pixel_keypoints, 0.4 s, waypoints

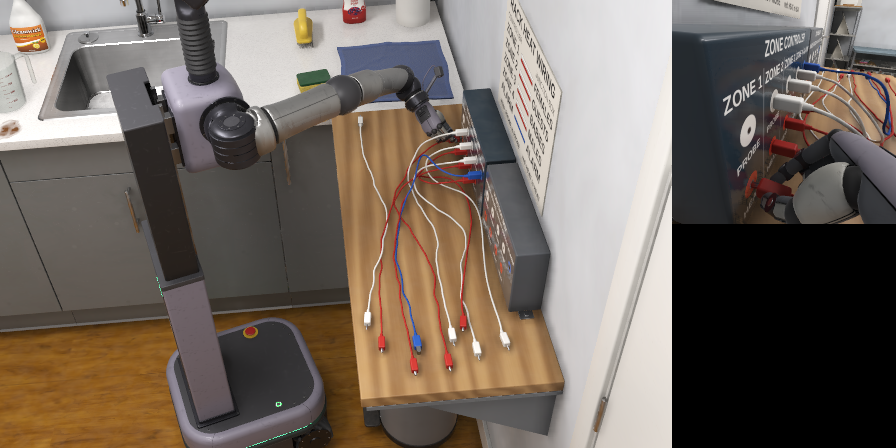R 301 -223 2107, 73 51 45, -2 68 -73, 1, tips 11 30 104, 13 50 105, 6 37 53, -9 36 47. Base. Camera 1328, -5 -73 -68

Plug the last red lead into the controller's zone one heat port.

R589328500620365499620371502t507530484i507467480m500500500r500500500 B500500500
